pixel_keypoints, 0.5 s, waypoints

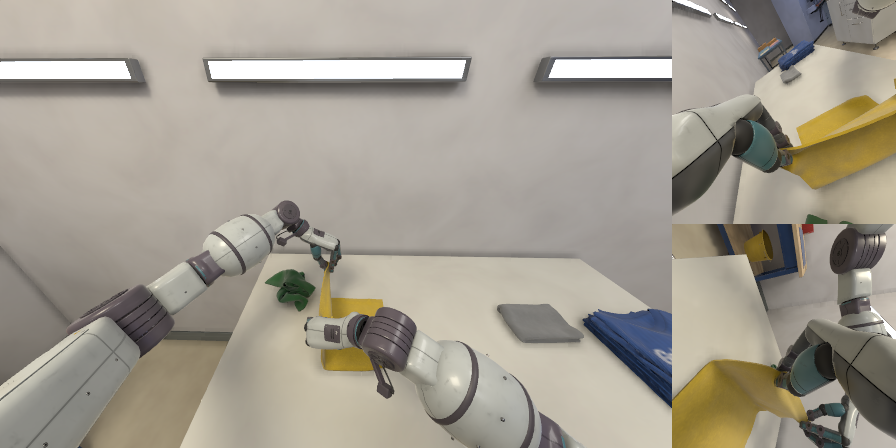R -29 284 618, -5 26 96, -100 -4 -4, 0, tips 22 48 153, 30 65 156, 6 60 153. L -24 156 822, 15 85 50, -99 13 6, 0, tips 21 -46 154, 30 -63 155, 6 -60 154. Base. Head 0 30. Camera 1525, 0 -87 -50

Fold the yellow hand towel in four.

R492669505494655504487655504t504537482i498472486m501492495 L490524504492564504497563504t505461482i497527488m501511494 B500500500 E500501
